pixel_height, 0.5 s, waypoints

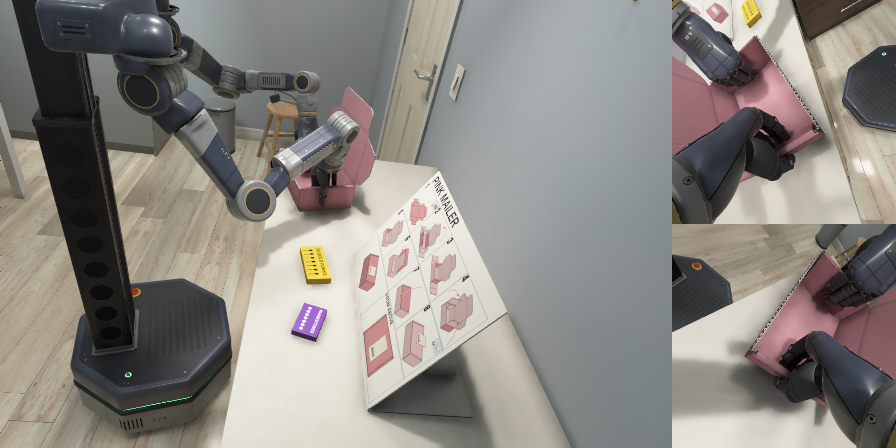R 49 628 1027, 12 94 -31, -33 33 88, 5, tips 16 35 123, 21 54 123, 5 56 124, -12 54 121, -28 56 109. L -29 613 1242, -9 96 27, -33 -28 90, 23, tips 16 -32 123, 21 -68 125, 4 -71 125, -13 -67 122, -28 -67 109. Base. Camera 660, 8 56 82, 99 -15 0

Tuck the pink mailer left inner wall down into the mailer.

R320201027498500500496t504536482i498476486m500498500r501496498l500500500 L299157049484500494482t500495499i500506499m500502499r500502499l500501500 B500500500
